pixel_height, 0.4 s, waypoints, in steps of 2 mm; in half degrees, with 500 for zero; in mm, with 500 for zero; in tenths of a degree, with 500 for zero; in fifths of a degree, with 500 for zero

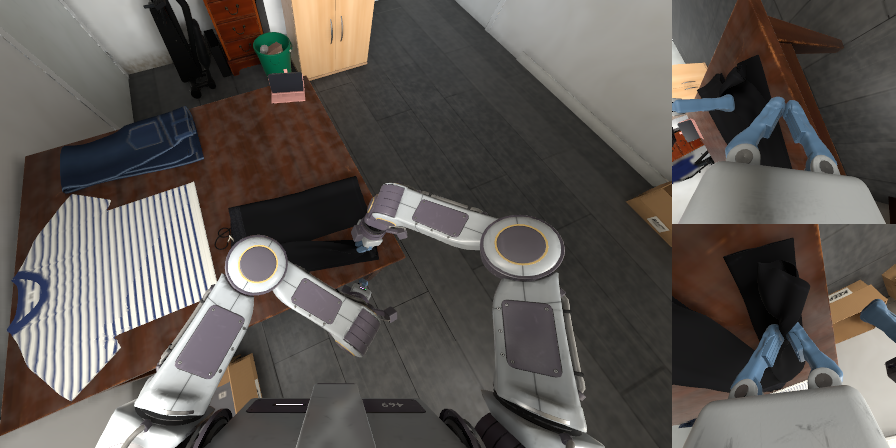R 73 637 179, -21 96 -21, 22 -16 -96, 2. L 73 645 67, 28 79 55, -36 62 -70, 0. Base. Head 0 69. Camera 1325, 0 93 36, 100 0 0

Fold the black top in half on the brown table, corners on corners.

R361259347515526497502 L361284340500500499500 B500500500 E500500
